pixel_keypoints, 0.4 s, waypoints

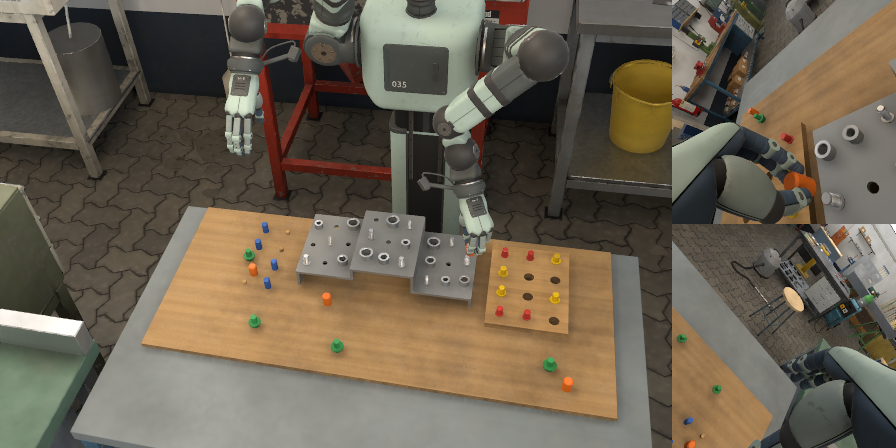R -157 -169 1382, 7 70 71, -23 70 -67, 81, tips 13 -10 103, 18 89 104, 3 90 105, -11 90 102. L 285 48 1537, 8 71 70, -29 -66 69, 11, tips 13 -25 105, 21 -47 106, 5 -49 106, -9 -35 50. Base. Camera 2103, -7 -70 -71

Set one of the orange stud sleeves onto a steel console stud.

R407287499426343499409391499 L633473507628528505632538510t501492498i498505499m500503499r500500500 B500500500
